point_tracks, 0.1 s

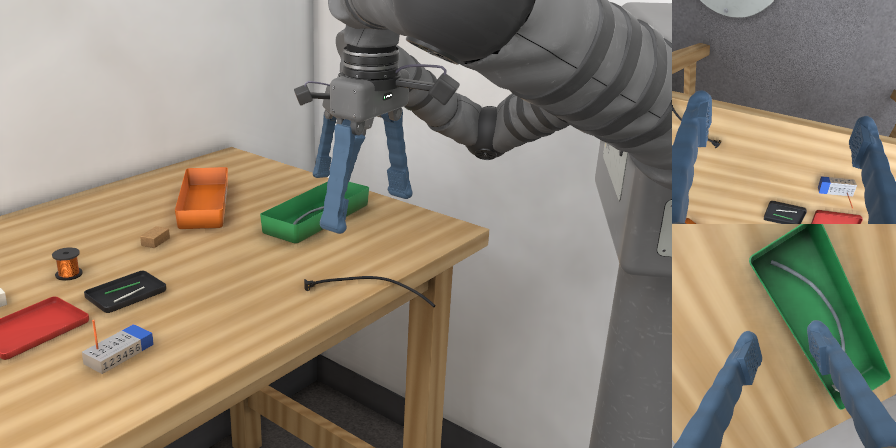R -10 -85 1412, -23 85 47, -53 -52 67, 43. L 40 -24 955, 0 92 40, -62 31 -72, 124. Camera 601, 0 -92 -40
0: (345.3, 116.0, 1.355)
1: (339.0, 184.7, 1.390)
2: (320.7, 168.1, 1.433)
10: (369.1, 108.3, 0.907)
11: (330.8, 221.6, 0.904)
12: (400.2, 186.9, 1.007)

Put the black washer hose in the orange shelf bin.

0: (358.5, 127.0, 1.315)
1: (347.2, 197.8, 1.344)
2: (334.8, 180.8, 1.394)
10: (369.3, 108.3, 0.907)
11: (330.9, 221.6, 0.904)
12: (400.3, 186.9, 1.007)
